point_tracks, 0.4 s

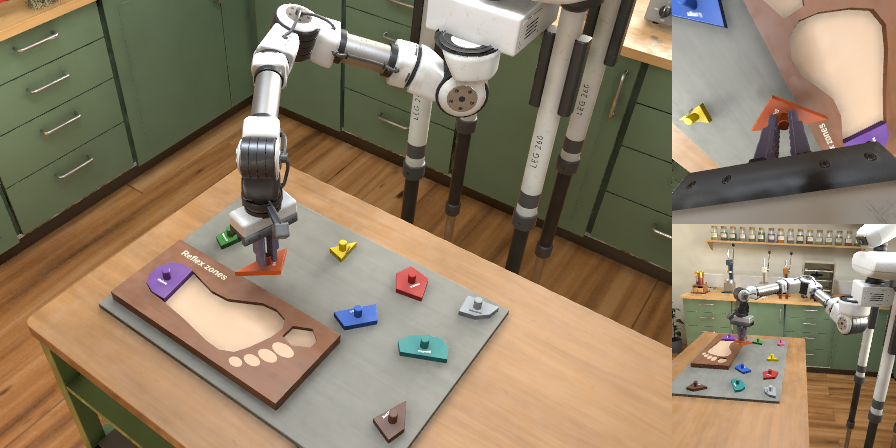R -126 60 1275, -1 75 66, -78 41 -47, 14. Base. Camera 1000, 1 -74 -67
0: (262.0, 205.5, 1.195)
1: (273.4, 251.9, 1.283)
2: (258.1, 259.8, 1.267)
base: (0.000, 0.000, 0.000)

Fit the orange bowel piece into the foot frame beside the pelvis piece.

0: (228.3, 210.7, 1.184)
1: (239.6, 261.6, 1.263)
2: (228.7, 260.6, 1.264)
